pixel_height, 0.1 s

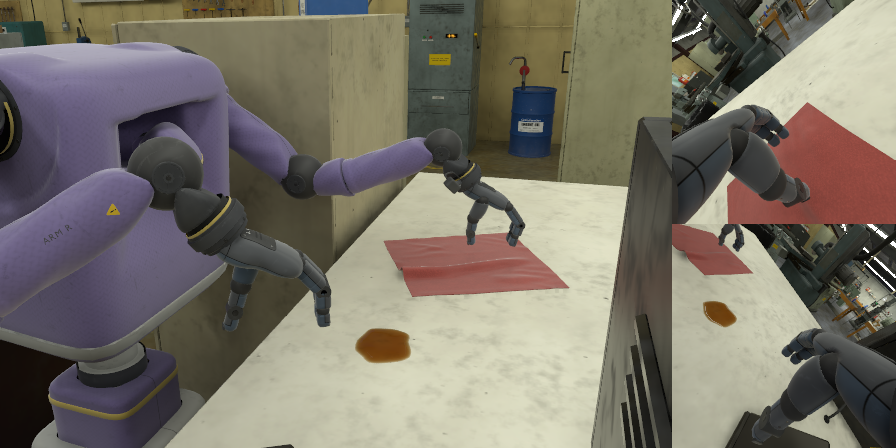R -73 322 601, 0 100 1, 99 -1 16, 83, tips 17 -11 104, 26 92 107, 7 92 107. L 292 424 1091, 0 100 0, -100 0 3, 61, tips 17 -2 106, 26 -78 107, 7 -78 107. Camera 498, -1 34 94, 100 2 0

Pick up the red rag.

R276315176 L490247053499500500501t500500500i500500500m500501500
